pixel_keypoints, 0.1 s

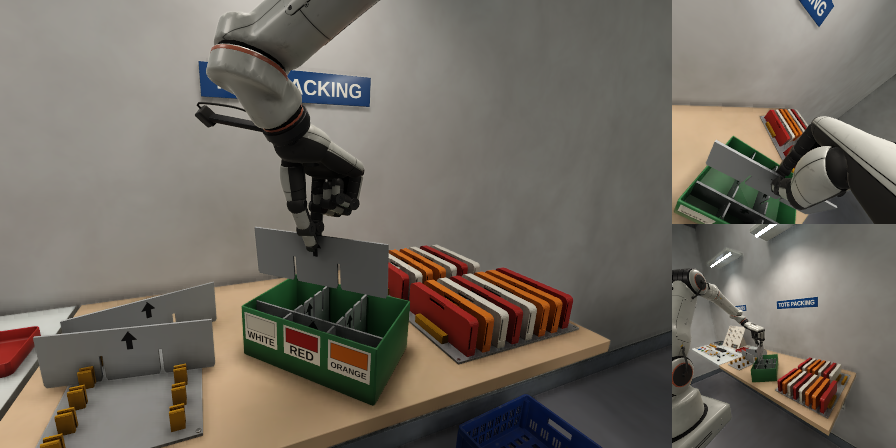R -33 21 573, 4 95 29, 53 -27 80, 0, tips 22 52 177, 24 71 178, 9 63 89, -14 61 80, -31 60 72. Base. Camera 395, 2 -97 -24

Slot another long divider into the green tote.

R482435527483538526490532524t503522493i502488495m500500500r500500500l500500500 B500500500
